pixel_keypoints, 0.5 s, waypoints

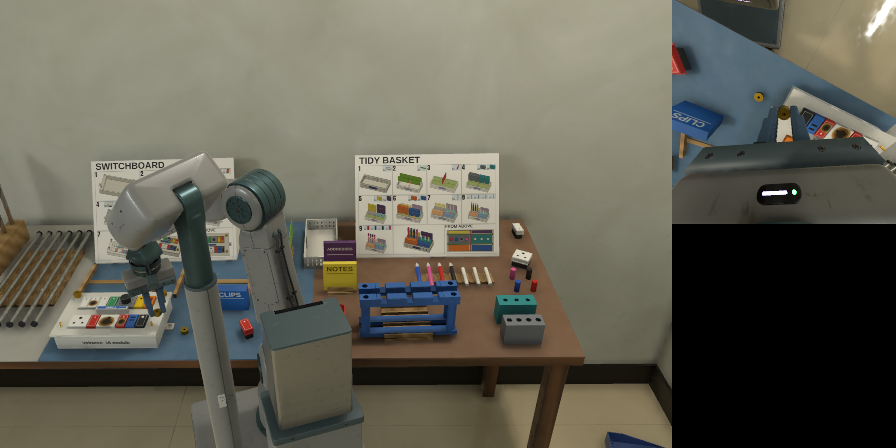R -432 204 1477, 2 84 54, -86 29 -41, 17. Base. Camera 1064, -2 -84 -54

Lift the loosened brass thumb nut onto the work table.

R336569493347632485341627502 B500500500
